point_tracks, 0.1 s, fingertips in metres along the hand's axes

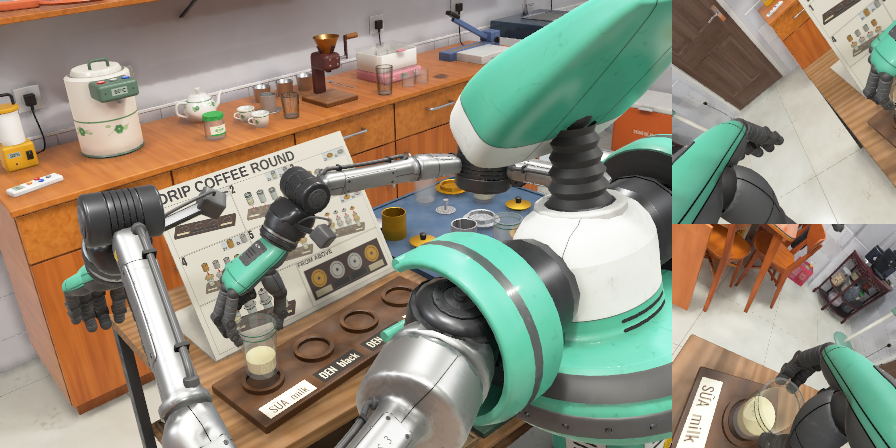R -119 156 1013, 7 89 44, -90 25 -36, 49, tips 16 14 124, 24 78 126, 6 78 125, -10 43 56, -22 42 51. L -236 131 788, 7 90 44, 62 30 -72, 96, tips 15 12 123, 21 -106 124, 4 -106 125, -13 -107 122, -28 -104 102. Base. Camera 685, -7 -90 -43
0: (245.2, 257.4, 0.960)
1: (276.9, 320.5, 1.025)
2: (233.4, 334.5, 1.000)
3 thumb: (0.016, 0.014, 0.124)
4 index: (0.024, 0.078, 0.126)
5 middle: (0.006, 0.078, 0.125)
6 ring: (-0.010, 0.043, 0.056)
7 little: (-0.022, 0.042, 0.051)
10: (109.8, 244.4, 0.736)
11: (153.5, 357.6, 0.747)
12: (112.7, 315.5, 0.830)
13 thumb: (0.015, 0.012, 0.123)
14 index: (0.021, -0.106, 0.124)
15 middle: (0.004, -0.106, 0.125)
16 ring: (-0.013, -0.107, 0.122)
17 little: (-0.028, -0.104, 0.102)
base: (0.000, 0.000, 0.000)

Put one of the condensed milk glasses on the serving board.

0: (245.4, 264.3, 0.965)
1: (272.3, 328.2, 1.028)
2: (238.4, 339.2, 1.008)
3 thumb: (0.017, 0.033, 0.121)
4 index: (0.023, 0.068, 0.124)
5 middle: (0.006, 0.069, 0.123)
6 ring: (-0.010, 0.044, 0.056)
7 little: (-0.021, 0.042, 0.051)
10: (109.9, 244.2, 0.736)
11: (153.6, 357.4, 0.747)
12: (112.8, 315.3, 0.830)
